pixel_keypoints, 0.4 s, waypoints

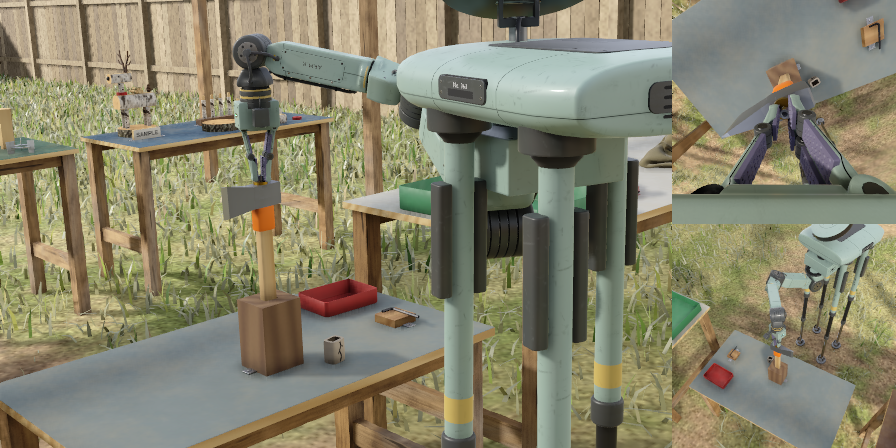R -156 -106 1984, 4 97 24, 95 -10 28, 10. Base. Camera 784, -4 -97 -24

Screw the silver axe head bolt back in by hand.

R420335501420420505428423495 B500500500
